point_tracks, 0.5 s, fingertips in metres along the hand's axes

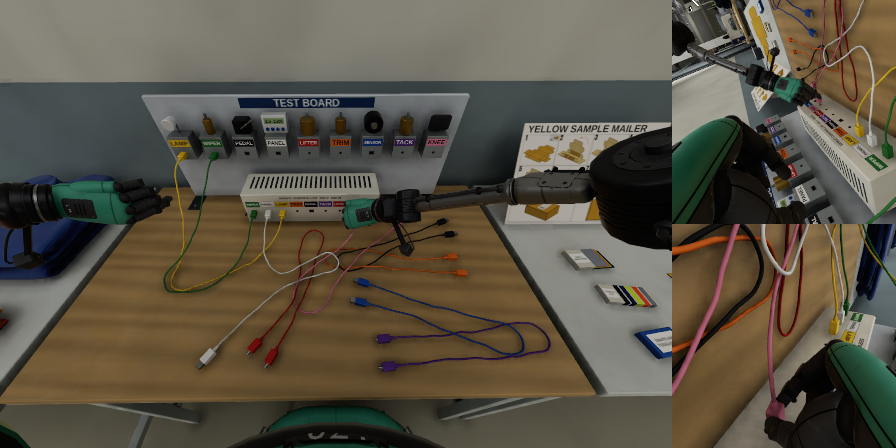R 57 -21 719, -2 -12 99, -97 25 1, 2, tips 17 35 124, 16 60 125, 7 45 63, -10 43 56, -22 42 51. L -366 -55 493, 29 -39 88, -94 -29 18, 12, tips 16 -28 124, 15 -66 125, 7 -43 74, -10 -40 66, -22 -39 59. Base. Head 0 43. Camera 565, 0 -69 -73
0: (358.7, 220.4, 0.600)
1: (357.4, 215.2, 0.719)
2: (350.4, 217.0, 0.719)
3 thumb: (0.017, 0.035, 0.124)
4 index: (0.016, 0.060, 0.125)
5 middle: (0.007, 0.045, 0.063)
6 ring: (-0.010, 0.043, 0.056)
7 little: (-0.022, 0.042, 0.051)
10: (86.8, 217.8, 0.388)
11: (150.3, 194.3, 0.496)
12: (162.9, 198.5, 0.490)
13 thumb: (0.016, -0.028, 0.124)
14 index: (0.015, -0.066, 0.125)
15 middle: (0.007, -0.043, 0.074)
16 ring: (-0.010, -0.040, 0.066)
17 little: (-0.022, -0.039, 0.059)
base: (0.000, 0.000, 0.000)
head: (0.000, 0.752)

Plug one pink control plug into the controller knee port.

0: (360.0, 219.3, 0.599)
1: (357.5, 215.4, 0.718)
2: (350.9, 216.3, 0.718)
3 thumb: (0.018, 0.067, 0.108)
4 index: (0.022, 0.026, 0.107)
7 little: (-0.021, 0.042, 0.051)
10: (86.8, 217.8, 0.388)
11: (150.3, 194.3, 0.496)
12: (162.9, 198.4, 0.490)
14 index: (0.016, -0.066, 0.125)
15 middle: (0.007, -0.044, 0.074)
17 little: (-0.021, -0.039, 0.059)
